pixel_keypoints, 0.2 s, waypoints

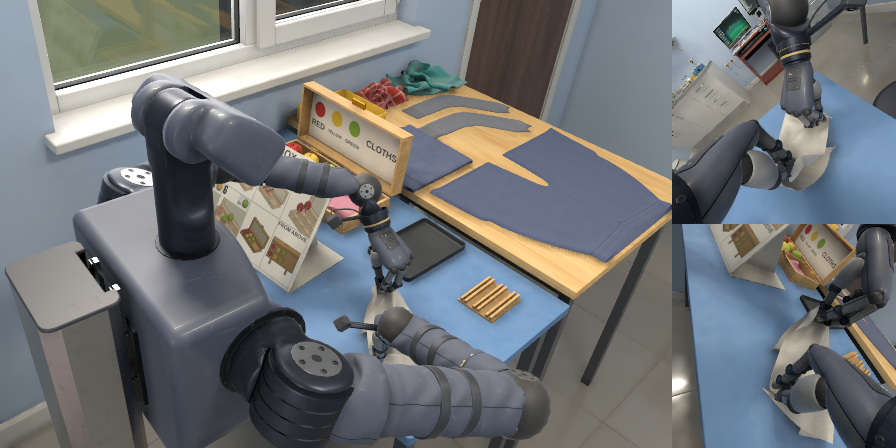R 93 275 1387, -6 79 61, 8 -61 79, 0, tips 13 38 125, 24 47 125, 7 50 125, -10 43 56, -22 41 51. L 106 140 1439, -7 79 60, -66 -49 57, 0, tips 14 -38 125, 24 -47 124, 7 -48 125, -10 -43 56, -22 -42 51. Base. Camera 1061, 7 -80 -60

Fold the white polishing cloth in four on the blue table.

R550630496543696496544686496t506538480i494484492m498484490r500500500l501499501 L553530500t506463481i493516492m497518489r500500500l501501501 B500500500
